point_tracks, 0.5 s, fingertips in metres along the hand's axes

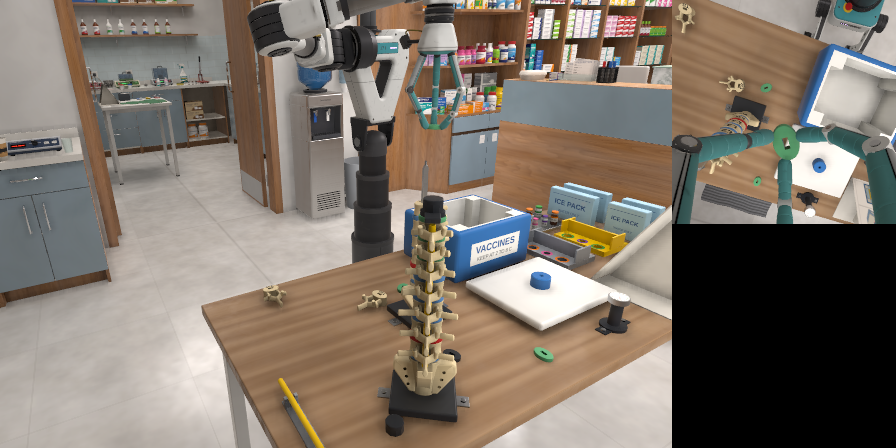R 216 -222 1008, 2 93 35, 95 -13 28, 27, tips 0 -18 199, 18 10 199, -18 11 199. Base. Camera 566, -3 -93 -36
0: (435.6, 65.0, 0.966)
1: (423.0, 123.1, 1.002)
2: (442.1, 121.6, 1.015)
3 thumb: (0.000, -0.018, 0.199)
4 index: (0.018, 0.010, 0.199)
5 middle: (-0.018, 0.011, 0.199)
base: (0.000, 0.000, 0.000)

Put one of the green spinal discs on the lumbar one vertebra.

0: (435.1, 50.1, 0.891)
1: (427.8, 113.7, 0.922)
2: (435.4, 112.0, 0.945)
3 thumb: (0.000, -0.013, 0.198)
4 index: (0.007, 0.004, 0.196)
5 middle: (-0.009, 0.007, 0.196)
